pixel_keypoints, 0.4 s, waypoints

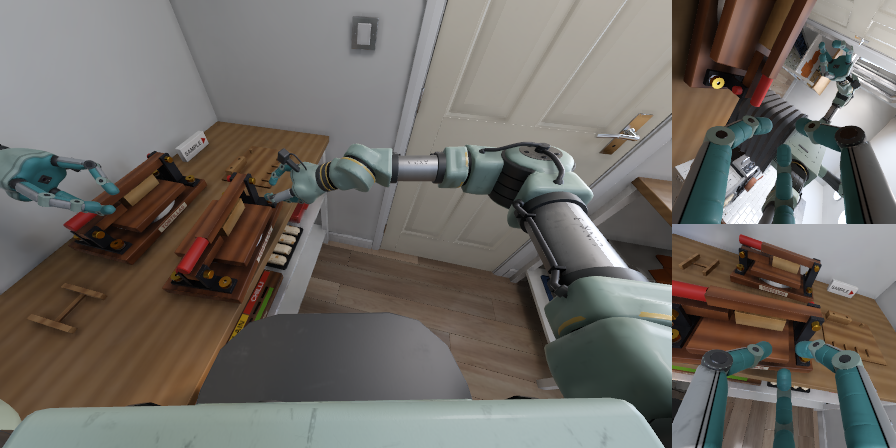R -152 -82 566, -84 11 54, 39 -56 73, 32, tips 0 -24 147, 21 12 147, -21 12 147. L -447 -44 428, 87 40 28, 36 -91 19, 32, tips 0 24 146, 21 -12 146, -21 -12 147. Base. Camera 555, 0 -64 -77

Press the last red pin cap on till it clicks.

R467468629430485622439472606t500500500i500500500m500500500 L189420503274448501261480503t500500500i500500500m500500500 B500500500
